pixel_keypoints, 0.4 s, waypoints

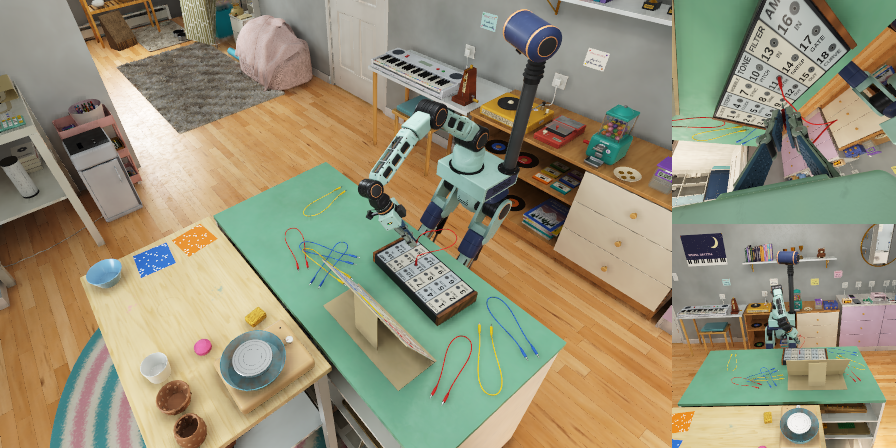R 279 62 1597, 58 64 51, 13 -69 71, 8. Base. Camera 1342, -6 -73 -68

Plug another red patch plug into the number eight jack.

R562530510584555508583550503 B500500500
